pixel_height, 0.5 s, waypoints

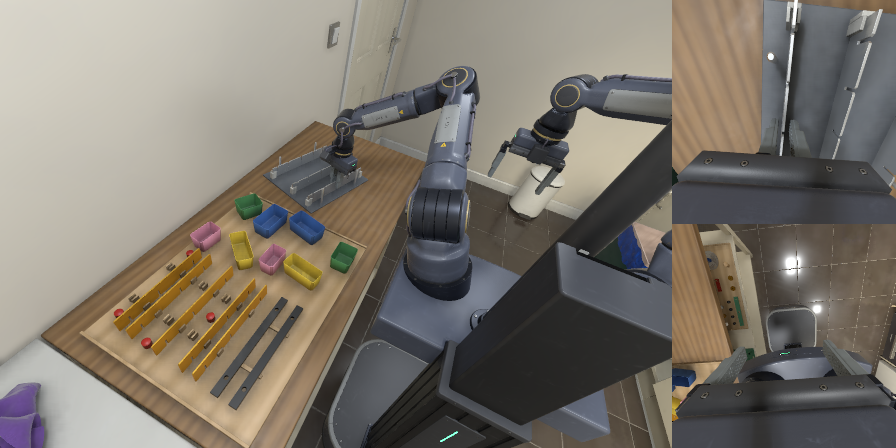R 525 412 644, 0 100 0, 90 0 -43, 110. L 97 658 869, 0 100 0, -73 0 68, 15. Base. Camera 695, 10 70 71, 99 -15 0

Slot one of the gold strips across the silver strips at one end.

R514179283500500500500 L336176061500500500500 B500500500
